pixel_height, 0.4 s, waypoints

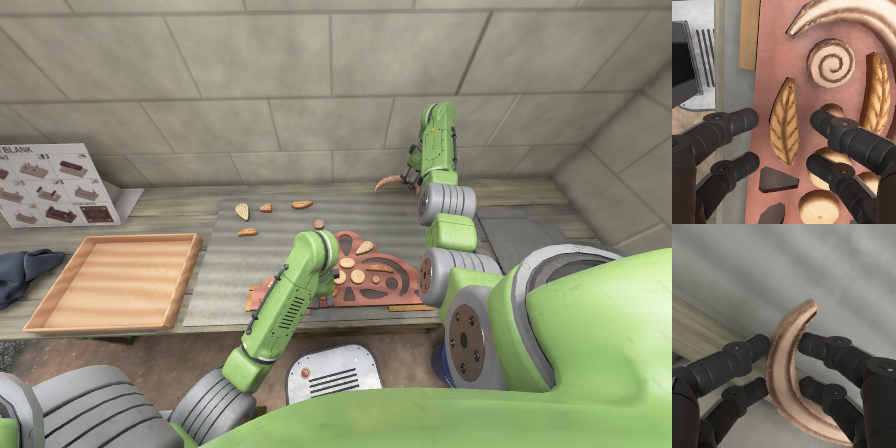R 289 612 604, 0 100 0, -80 0 -60, 17, tips 18 -16 146, 18 17 146, -18 18 146, -18 -19 146. L -40 644 202, 0 100 0, -14 0 99, 36, tips 19 26 146, 18 -26 147, -18 -26 147, -18 26 147. Base. Camera 732, 0 83 56, 100 0 0

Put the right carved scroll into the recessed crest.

R412181120500500500485t500509497i500487495m500485495r500516494 L321290088500500500501t500500500i500500500m500500500r500500500 B500513416
